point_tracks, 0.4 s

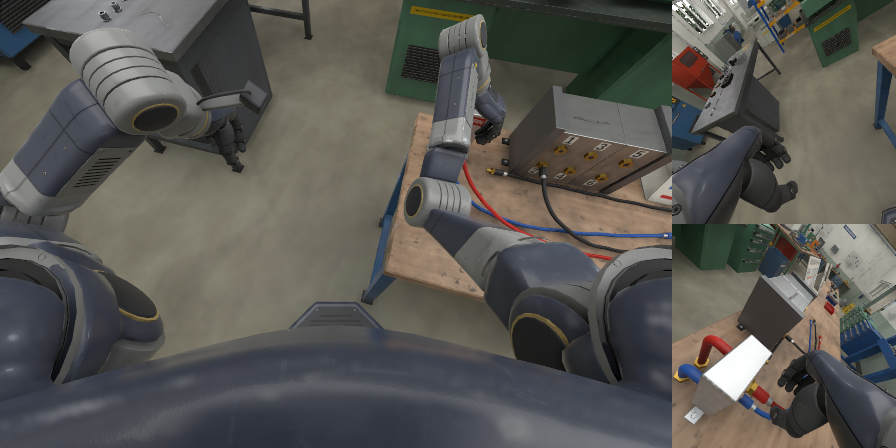R 345 -237 647, 0 43 90, 99 15 -7, 28, tips 15 25 124, 21 68 125, 4 68 125, -12 68 121, -28 69 109. L -186 -131 476, 1 48 88, 10 87 -48, 25, tips 15 -27 124, 21 -67 125, 5 -67 125, -12 -68 121, -27 -70 109. Base. Head 0 66. Camera 1521, 0 -41 -91
0: (496.9, 87.5, 0.539)
1: (460.1, 129.2, 0.648)
2: (479.2, 131.6, 0.645)
3: (0.015, 0.025, 0.124)
4: (0.021, 0.068, 0.125)
5: (0.004, 0.068, 0.125)
6: (-0.012, 0.068, 0.121)
7: (-0.028, 0.069, 0.109)
10: (207.8, 94.4, 0.371)
11: (235.2, 162.6, 0.465)
12: (237.4, 144.8, 0.487)
13: (0.015, -0.027, 0.124)
14: (0.021, -0.067, 0.125)
15: (0.005, -0.067, 0.125)
16: (-0.012, -0.068, 0.121)
17: (-0.027, -0.070, 0.109)
base: (0.000, 0.000, 0.000)
head: (0.000, 1.150)

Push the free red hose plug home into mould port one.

0: (504.7, 89.0, 0.490)
1: (466.9, 136.2, 0.598)
2: (485.5, 132.6, 0.600)
3: (0.015, 0.027, 0.125)
4: (0.021, 0.067, 0.126)
5: (0.004, 0.068, 0.126)
10: (274.7, 113.2, 0.416)
11: (288.5, 170.4, 0.513)
12: (286.3, 153.4, 0.533)
14: (0.021, -0.068, 0.125)
16: (-0.013, -0.067, 0.121)
17: (-0.027, -0.069, 0.110)
head: (0.001, 1.149)
